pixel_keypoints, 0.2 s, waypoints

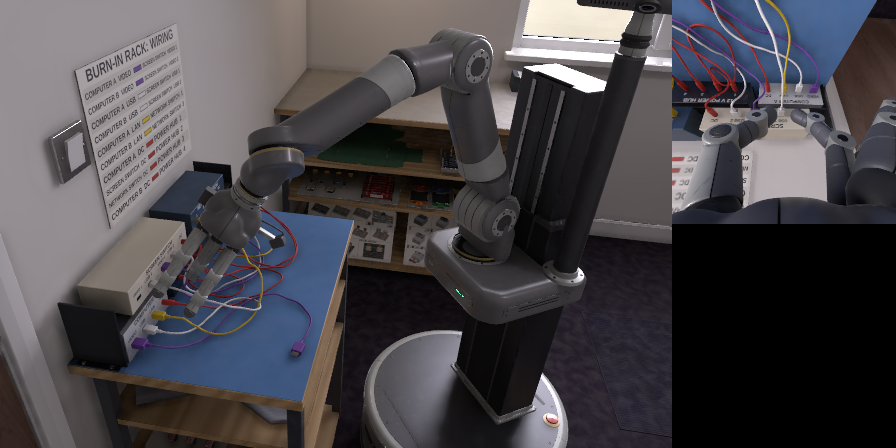R -254 77 998, -57 68 46, -14 47 -87, 18, tips 0 -22 176, 30 123 158, 0 19 178, -30 123 158. Base. Camera 756, 3 -85 -52

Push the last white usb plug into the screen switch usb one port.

R391501518355555505349567509t500500500i500502498m500500500r500502498 B500500500
